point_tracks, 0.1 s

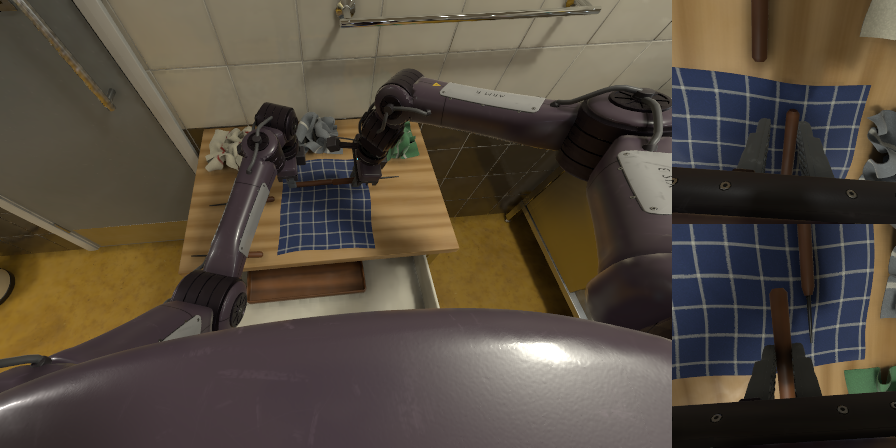R 51 -118 731, -19 32 93, -10 -95 30, 15. L -119 -123 751, 0 39 92, -10 -91 39, 25. Base. Camera 787, 0 -47 -88
0: (368.2, 153.0, 0.620)
1: (355.3, 184.0, 0.726)
2: (353.7, 172.2, 0.736)
10: (283.6, 149.4, 0.641)
11: (290.6, 170.6, 0.760)
12: (291.3, 184.9, 0.742)
base: (0.000, 0.000, 0.000)

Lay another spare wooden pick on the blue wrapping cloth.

0: (353.6, 153.9, 0.622)
1: (342.6, 182.1, 0.731)
2: (341.8, 175.3, 0.737)
10: (271.2, 152.2, 0.635)
11: (280.1, 173.2, 0.754)
12: (280.5, 187.7, 0.736)
